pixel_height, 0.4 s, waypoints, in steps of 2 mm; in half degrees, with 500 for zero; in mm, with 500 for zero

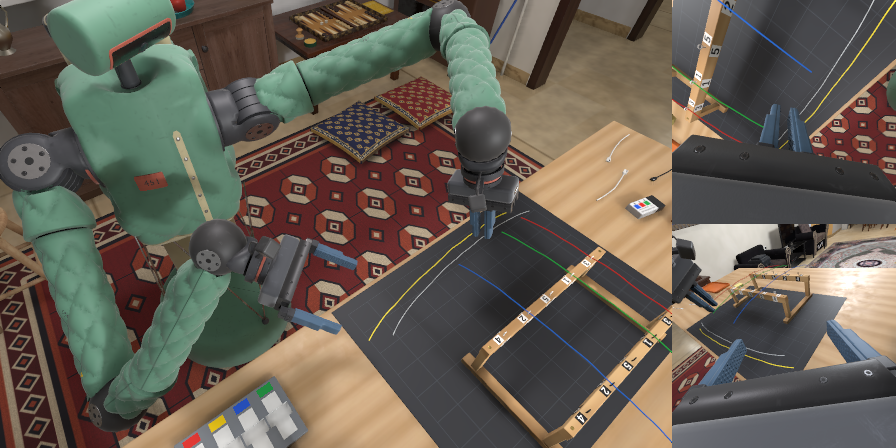R 2 550 319, 92 31 -23, -24 0 -97, 110. L 278 585 477, 23 96 -18, -81 28 51, 12. Camera 1586, -1 76 65, 100 1 0

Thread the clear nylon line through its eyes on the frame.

R340293518 L457247455525535523500
